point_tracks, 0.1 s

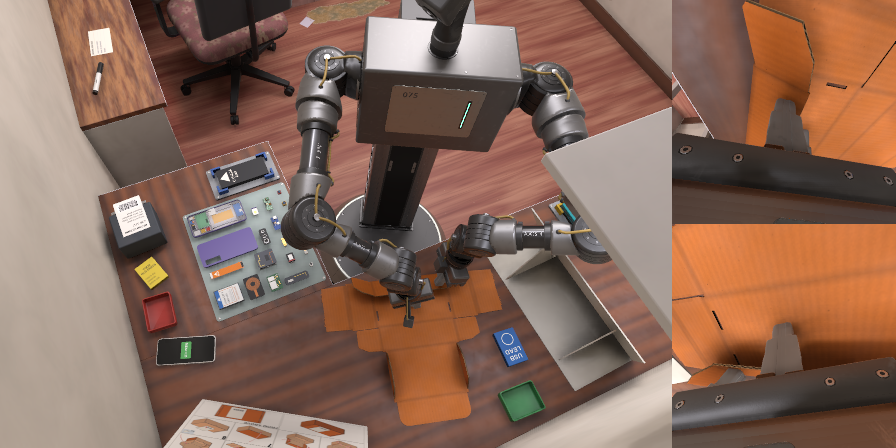R 222 221 1401, 28 42 86, -95 27 18, 0. L 287 159 1406, -20 56 80, 16 83 -54, 0. Base. Camera 1352, 3 -46 -89
0: (408.5, 289.7, 1.297)
1: (418.8, 301.9, 1.399)
2: (411.8, 303.7, 1.403)
10: (455.2, 258.4, 1.310)
11: (439.4, 283.5, 1.401)
12: (437.5, 277.1, 1.411)
base: (0.000, 0.000, 0.000)

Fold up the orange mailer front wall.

0: (408.0, 291.2, 1.305)
1: (418.2, 302.4, 1.408)
2: (410.7, 304.2, 1.412)
10: (454.5, 263.4, 1.322)
11: (439.1, 287.8, 1.414)
12: (437.1, 281.4, 1.424)
base: (0.000, 0.000, -0.001)
